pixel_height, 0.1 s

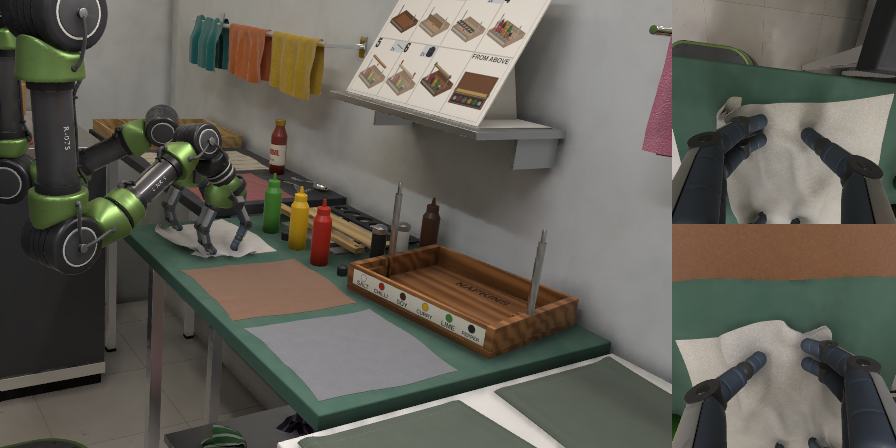R -192 514 1493, -1 100 -1, -83 -1 -56, 37, tips 0 -28 146, 12 27 147, -12 26 147. L -290 513 1630, 0 100 0, 83 1 56, 36, tips 0 27 146, 12 -26 147, -12 -26 147. Base. Camera 532, 3 28 96, 100 -10 0

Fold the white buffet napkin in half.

R221245016500500500501t500500500i500500500m500500500 L188222017500500500501t500500500i500500500m500500500 B500500500
